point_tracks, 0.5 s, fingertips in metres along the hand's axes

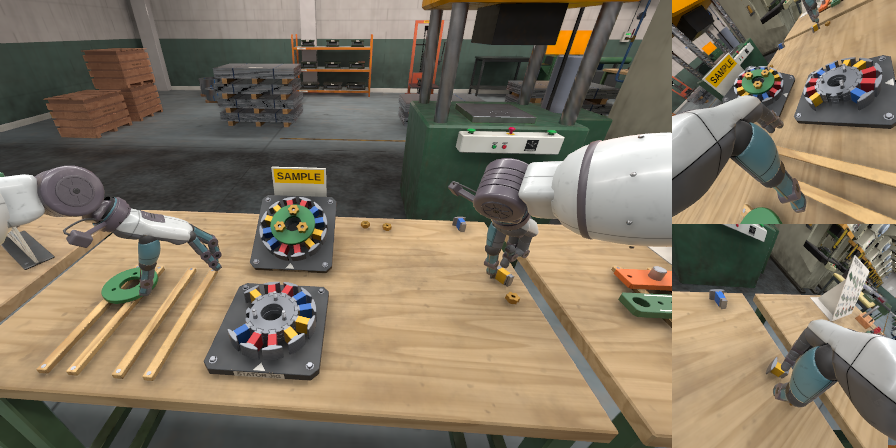R 375 92 711, -1 85 53, 88 -25 42, 13, tips 21 34 154, 23 82 155, 9 54 93. L -330 108 665, 1 85 53, -81 32 -50, 119, tips 21 14 152, 30 -128 154, 5 -130 154. Base. Head 4 32. Camera 522, 0 -85 -53
0: (515.4, 218.4, 0.648)
1: (493.9, 265.4, 0.704)
2: (503.4, 261.0, 0.718)
3 thumb: (0.021, 0.034, 0.154)
4 index: (0.023, 0.082, 0.155)
5 middle: (0.009, 0.054, 0.093)
10: (164.3, 226.5, 0.601)
11: (145.1, 287.2, 0.630)
12: (213.6, 261.1, 0.700)
13 thumb: (0.021, 0.014, 0.152)
14 index: (0.030, -0.128, 0.154)
15 middle: (0.005, -0.130, 0.154)
base: (0.000, 0.000, 0.000)
head: (0.068, 0.557)

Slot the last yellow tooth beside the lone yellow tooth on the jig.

0: (524.8, 219.0, 0.660)
1: (502.5, 264.7, 0.718)
2: (514.2, 262.0, 0.727)
3 thumb: (0.022, 0.035, 0.154)
4 index: (0.022, 0.081, 0.155)
10: (164.6, 227.1, 0.601)
11: (145.4, 287.7, 0.631)
12: (213.8, 261.6, 0.700)
13 thumb: (0.021, 0.013, 0.152)
14 index: (0.030, -0.130, 0.153)
